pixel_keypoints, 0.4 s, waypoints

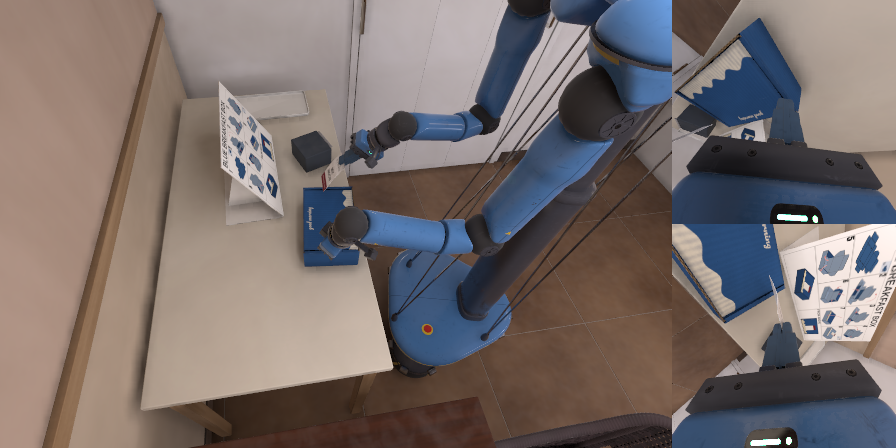R 23 -195 1129, -69 30 66, -72 -39 -57, 0. L -17 65 1014, -23 29 93, -63 69 -37, 0. Base. Camera 1002, 3 -59 -80

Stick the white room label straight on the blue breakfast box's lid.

R534421467504437468501435472 L481476561477508552483503550 B500500500
